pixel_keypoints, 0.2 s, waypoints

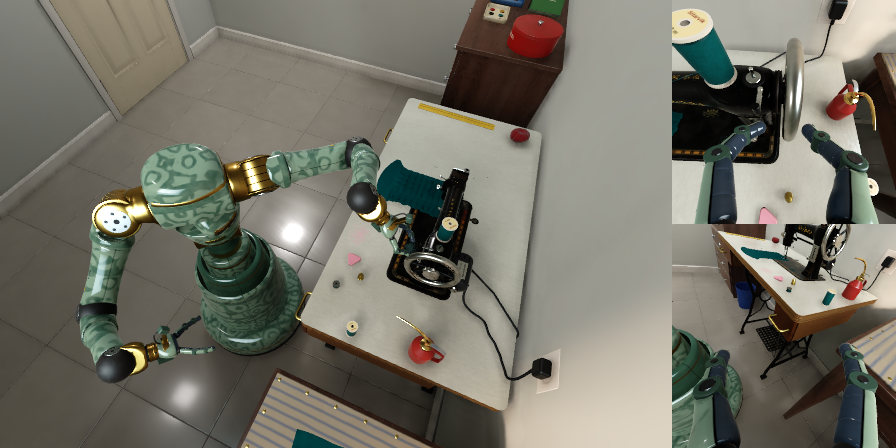R -304 252 771, 80 -18 57, 57 50 -65, 83, tips 0 -50 96, 0 49 97. L 171 51 780, 67 62 41, -40 76 -51, 28, tips 0 20 96, 0 -19 97. Camera 1650, 2 -55 -83

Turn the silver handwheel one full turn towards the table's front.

R310693500361639500375686500 L555488465583553466589524472t500500500i500500500
